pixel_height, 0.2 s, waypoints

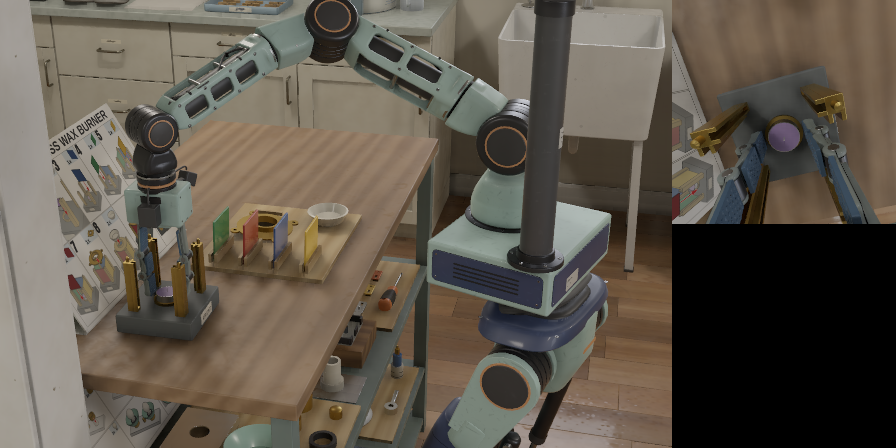R -299 815 1530, 0 100 0, 97 0 -24, 49. Base. Camera 882, -1 42 91, 100 1 0

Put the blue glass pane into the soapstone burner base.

R165272088 B500500500
